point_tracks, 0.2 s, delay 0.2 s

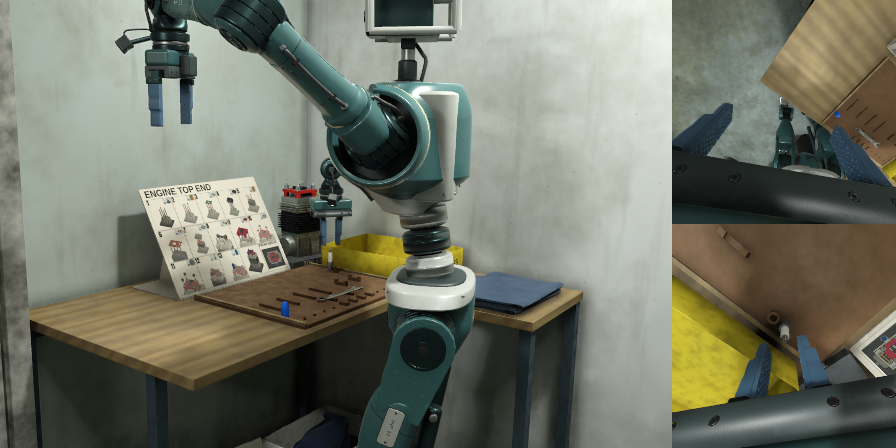R -15 48 2047, -1 98 18, -96 4 -28, 30. L -301 -193 1312, -1 98 18, 23 -17 96, 110. Base. Camera 1330, 2 -98 -18
0: (330.2, 198.4, 2.025)
1: (338.2, 239.5, 2.053)
2: (321.4, 240.3, 2.040)
10: (169.5, 50.7, 1.291)
11: (186.3, 116.8, 1.374)
12: (154.6, 118.8, 1.250)
base: (0.000, 0.000, 0.000)

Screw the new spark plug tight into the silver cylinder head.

0: (329.8, 205.5, 2.029)
1: (336.1, 246.5, 2.056)
2: (322.7, 247.2, 2.045)
10: (169.5, 50.7, 1.291)
11: (186.3, 116.8, 1.375)
12: (154.6, 118.8, 1.250)
